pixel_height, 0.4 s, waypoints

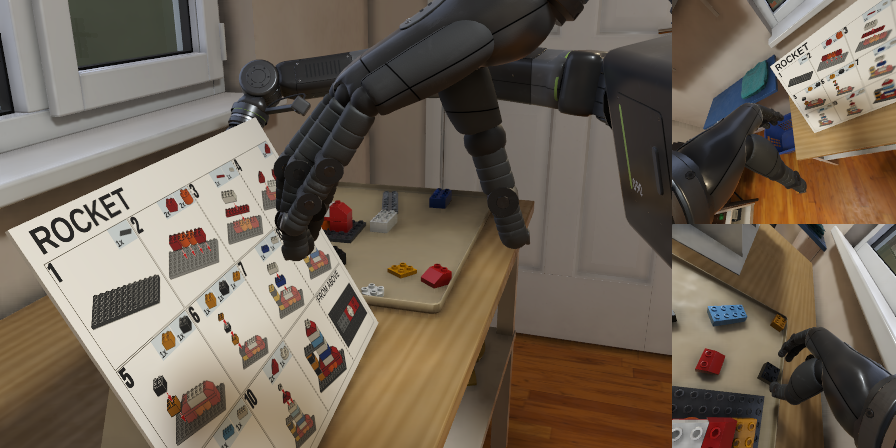R -182 344 1099, 0 100 0, -57 0 -82, 42, tips 15 18 124, 23 75 125, 6 76 125, -10 41 66, -21 39 59. L 37 127 364, 0 100 0, 100 0 -10, 96, tips 15 12 123, 21 -106 124, 4 -106 125, -13 -107 122, -28 -104 102. Base. Camera 406, -1 32 95, 100 3 0

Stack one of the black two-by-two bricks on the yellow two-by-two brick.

R235226031500501500501t500502500i500499500m500499500r500500500l500500500 L406227279 B500500500
